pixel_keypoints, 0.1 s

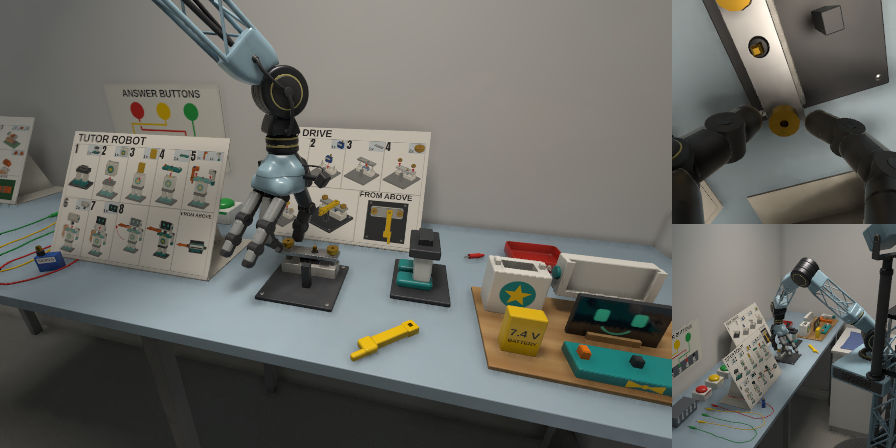R -100 28 643, -1 92 40, -59 32 -74, 33, tips 0 -30 176, 30 125 157, 0 27 178, -30 125 157. Base. Camera 369, 0 -91 -41

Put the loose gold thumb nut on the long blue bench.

R448435500458513494444524506t500506500i500500500m500495500r500501500
